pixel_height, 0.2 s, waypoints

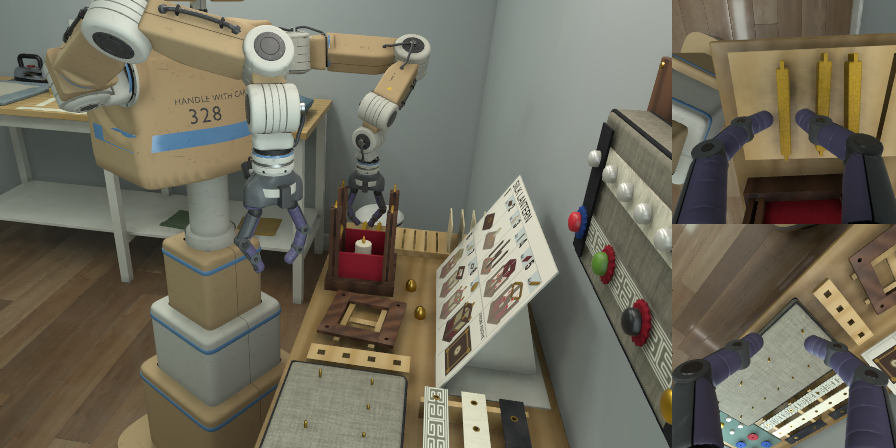R -81 416 732, 0 100 0, 84 0 55, 36, tips 0 -26 146, 0 26 146. L 95 613 1298, 1 100 9, 99 1 -17, 19, tips 0 18 146, 0 -17 147. Base. Camera 668, 1 43 90, 100 -3 0

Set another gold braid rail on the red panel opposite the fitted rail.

R274258252500500500501t500499500i500500500 L363220055i500500500 B500500500
